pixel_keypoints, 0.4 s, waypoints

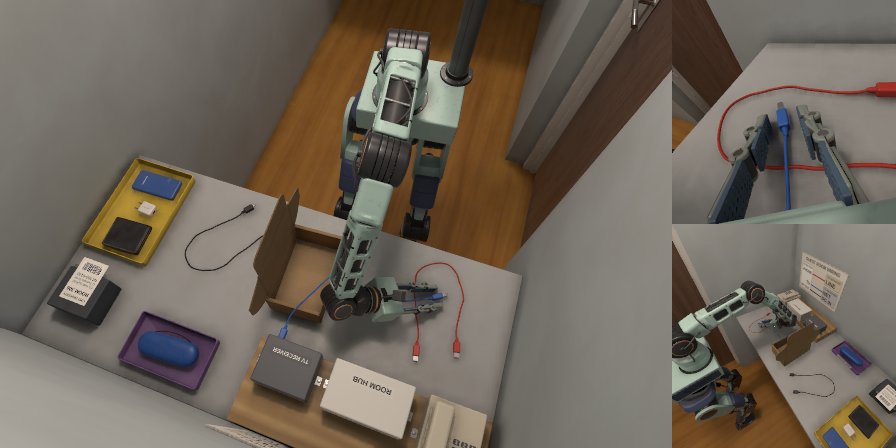R 247 190 1182, 87 5 49, 21 87 -44, 36. Base. Camera 1173, -3 -44 -90

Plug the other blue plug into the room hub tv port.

R557610501592603495595614508 B500500500
